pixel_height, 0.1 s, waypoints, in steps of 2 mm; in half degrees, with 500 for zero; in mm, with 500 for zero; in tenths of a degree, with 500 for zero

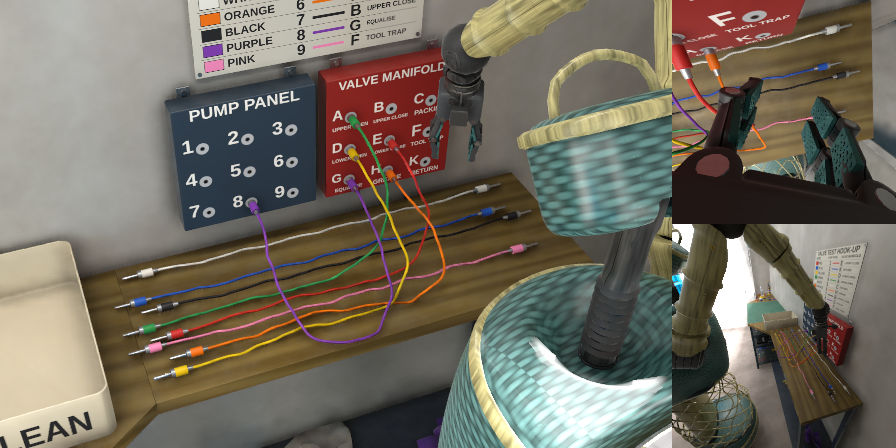R 238 980 1411, 2 99 17, 99 0 -13, 56. Base. Camera 2007, 1 64 77, 100 -1 0

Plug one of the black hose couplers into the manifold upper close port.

R476151502496533500500 B499500500
